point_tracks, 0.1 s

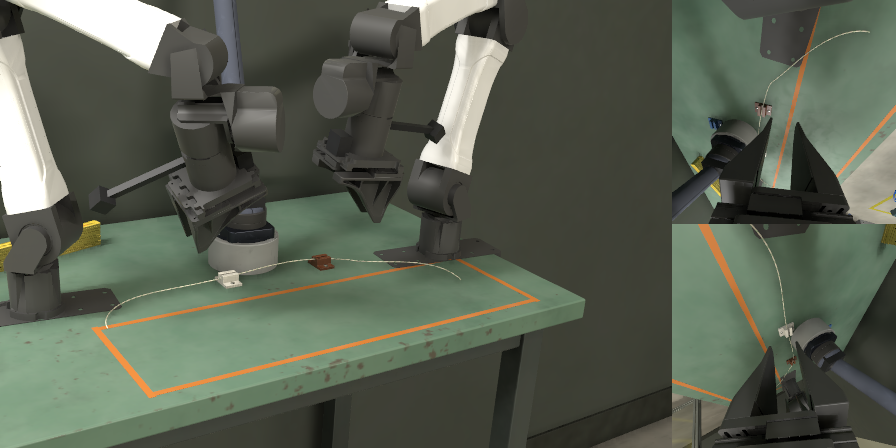R -177 17 1116, 8 63 77, -53 -63 56, 30. L 51 -20 1244, -23 89 39, 49 45 -74, 30. Camera 1305, 6 -94 -33
0: (173.4, 172.0, 1.023)
1: (203.1, 249.0, 1.102)
2: (185.4, 223.6, 1.130)
10: (393.3, 129.0, 1.198)
11: (380.8, 216.8, 1.226)
12: (362.0, 201.2, 1.263)

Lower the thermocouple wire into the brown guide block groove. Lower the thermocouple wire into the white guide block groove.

done
